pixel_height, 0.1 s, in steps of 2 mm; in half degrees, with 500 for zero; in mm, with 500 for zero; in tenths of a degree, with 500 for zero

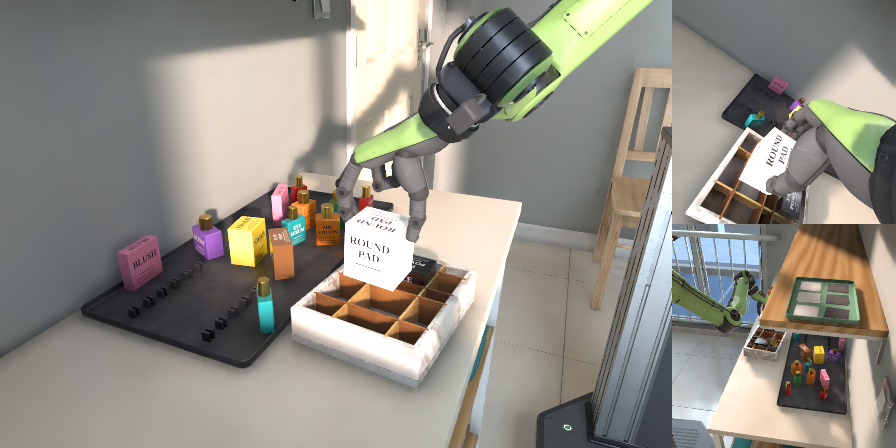R 50 239 531, -3 100 6, -85 -6 52, 62, tips 14 8 125, 24 85 125, 6 85 125, -10 43 56. Base. Camera 1189, -1 41 91, 100 1 0

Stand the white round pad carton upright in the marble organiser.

R386242458500501499485t501512499i500494500m500494500r500500500 B500500500
